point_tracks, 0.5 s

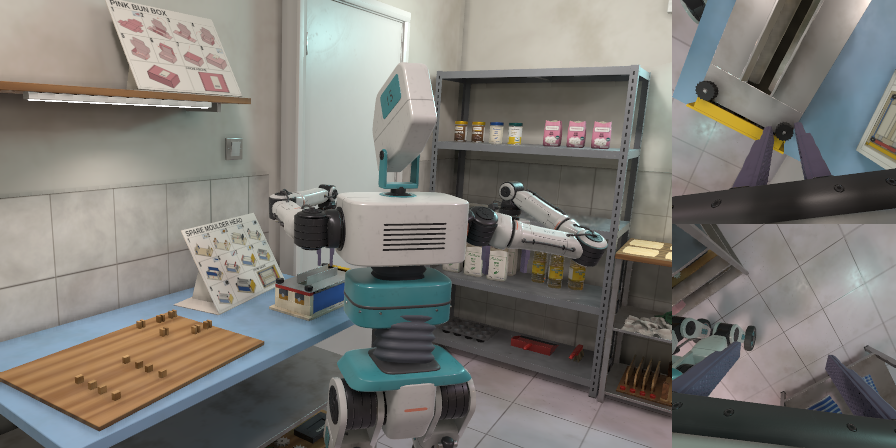R 552 149 1768, -3 98 19, 97 -2 23, 128. L -40 142 2006, -3 98 19, -100 -2 -2, 32. Base. Camera 635, 3 -98 -19
0: (506.8, 232.7, 1.746)
1: (483.0, 269.4, 1.750)
2: (523.7, 267.8, 1.785)
10: (325.0, 229.6, 1.984)
11: (317.2, 261.1, 2.006)
12: (331.2, 261.4, 2.007)
base: (0.000, 0.000, 0.000)

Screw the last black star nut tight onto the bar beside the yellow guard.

10: (325.0, 229.6, 1.984)
11: (321.1, 262.8, 1.983)
12: (327.3, 259.7, 2.030)
